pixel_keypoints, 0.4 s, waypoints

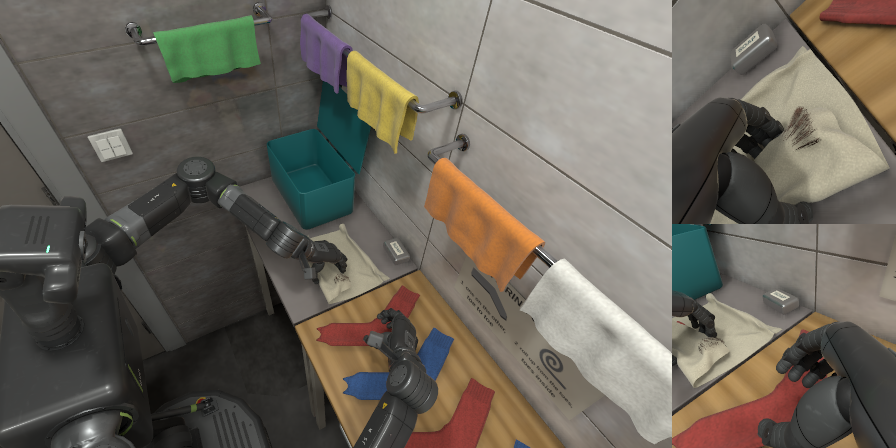R 94 245 903, -49 16 85, 60 -65 47, 47, tips 15 16 124, 21 78 125, 4 78 125, -13 78 121, -28 80 109. L -21 146 1095, 1 68 73, -89 33 -30, 58, tips 15 -10 124, 21 -84 126, 4 -82 125, -12 -81 122, -28 -79 109. Base. Camera 1755, 0 -69 -73

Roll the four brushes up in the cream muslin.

R572660500530672498547636502t500500500i500500500m500500500r500500500l500500500 L491534499478582498505566500t500504500i500496500m500495500r500493500l500491500
